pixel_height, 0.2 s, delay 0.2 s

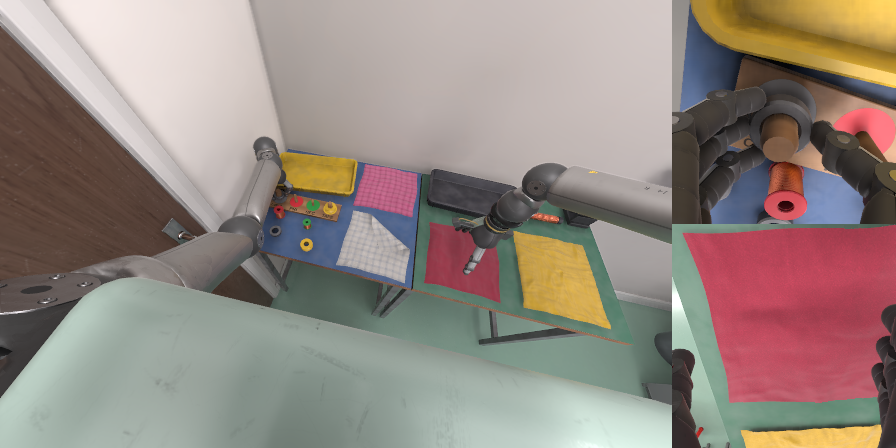R 417 653 306, -1 100 0, 26 0 97, 126, tips 0 -75 145, 23 74 147, 0 74 147, -23 74 147. L -238 730 596, -3 100 2, 100 3 -1, 40, tips 0 27 144, 23 -21 146, 0 -30 147, -23 -20 145. Base. Camera 777, 0 85 52, 100 0 0

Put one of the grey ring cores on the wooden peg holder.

R466248124 L279194034500500500485t500486496i500505498m500515496r500502499
